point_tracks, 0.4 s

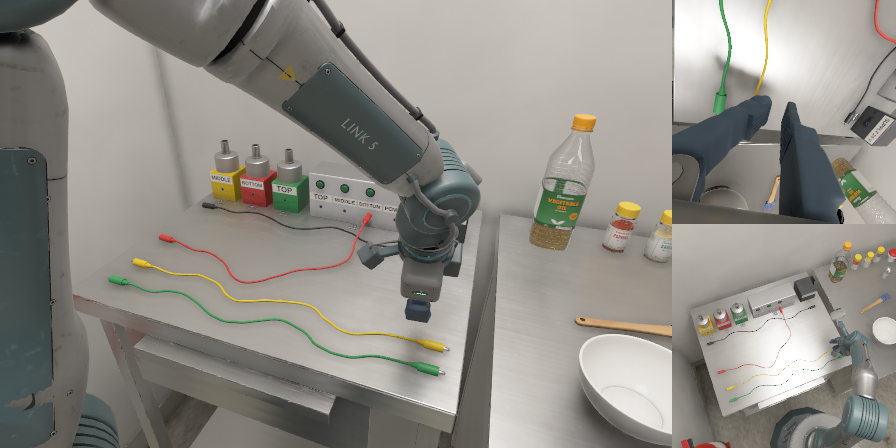R 127 113 614, 11 62 78, 24 -78 58, 17. Base. Camera 481, 0 -86 -50
0: (423.9, 253.4, 0.521)
1: (417.2, 308.4, 0.603)
2: (420.1, 286.7, 0.625)
base: (0.000, 0.000, 0.000)

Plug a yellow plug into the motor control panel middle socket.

0: (430.8, 291.9, 0.514)
1: (424.8, 342.4, 0.597)
2: (430.0, 319.7, 0.617)
